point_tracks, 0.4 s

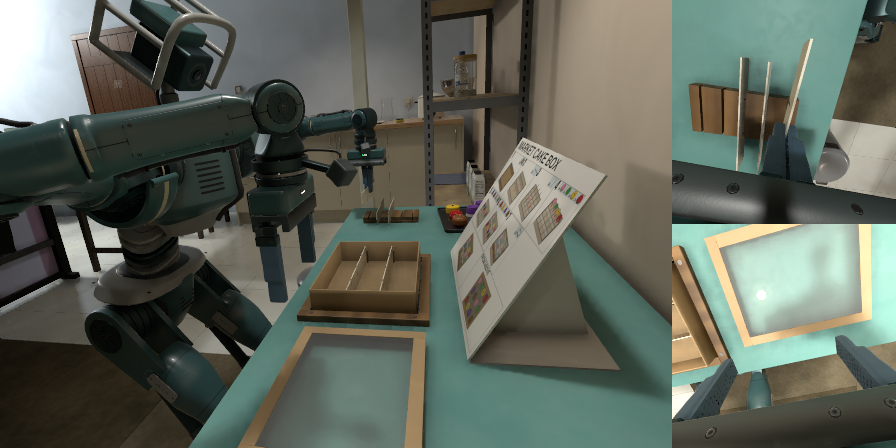R -55 63 530, 9 95 29, -23 31 -92, 110. L 101 -110 1233, 9 95 29, -95 -1 31, 1. Base. Camera 373, -9 -95 -29
0: (281.9, 181.3, 0.495)
1: (308.1, 251.9, 0.590)
2: (275.6, 293.0, 0.470)
10: (365.2, 148.3, 1.199)
11: (364.6, 187.5, 1.237)
12: (371.1, 187.4, 1.230)
base: (0.000, 0.000, 0.000)

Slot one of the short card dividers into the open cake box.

0: (281.9, 181.8, 0.495)
1: (308.1, 252.3, 0.590)
2: (275.6, 293.5, 0.470)
10: (365.7, 151.1, 1.119)
11: (365.5, 192.6, 1.160)
12: (371.4, 193.0, 1.148)
